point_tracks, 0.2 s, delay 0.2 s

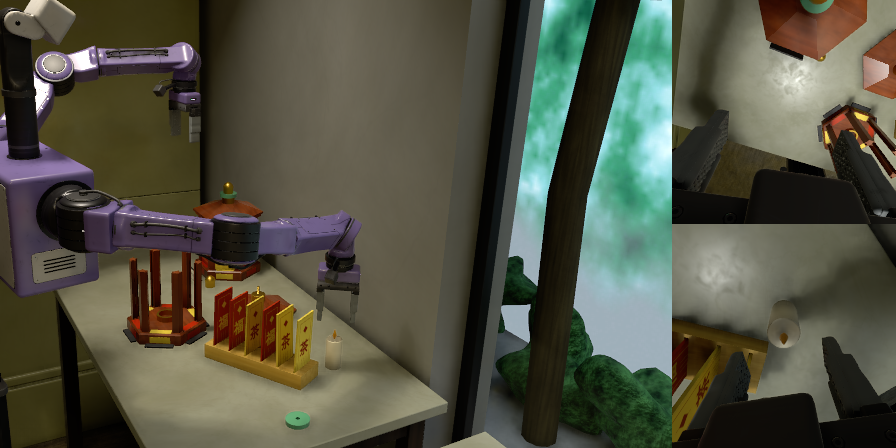R 1 213 1693, -6 94 32, 100 7 -1, 66. L -428 -254 2053, -6 95 32, 66 28 -70, 94. Base. Camera 885, 5 -94 -32
0: (338.6, 266.6, 1.654)
1: (316.9, 312.7, 1.693)
2: (353.6, 315.4, 1.692)
10: (183.4, 91.1, 2.015)
11: (194.4, 137.4, 2.014)
12: (173.8, 129.8, 2.093)
base: (0.000, 0.000, 0.000)

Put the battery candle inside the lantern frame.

0: (338.1, 274.9, 1.660)
1: (316.8, 321.3, 1.697)
2: (353.3, 322.7, 1.701)
10: (183.3, 91.0, 2.015)
11: (194.4, 137.3, 2.013)
12: (173.7, 129.7, 2.093)
